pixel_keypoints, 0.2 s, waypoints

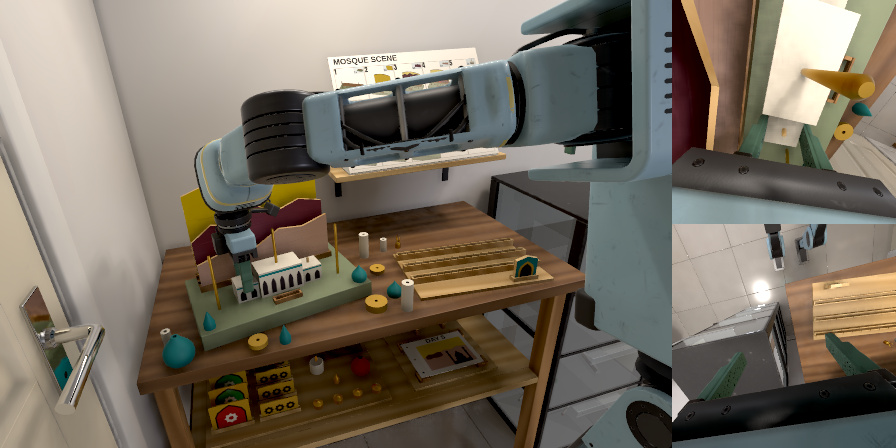R 555 -171 873, 5 91 41, -96 16 -23, 110. L -188 116 833, 5 91 42, 45 35 -82, 44. Base. Camera 513, -5 -91 -41

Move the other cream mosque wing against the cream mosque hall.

R767294500 L399505500413596493403570507 B500500500
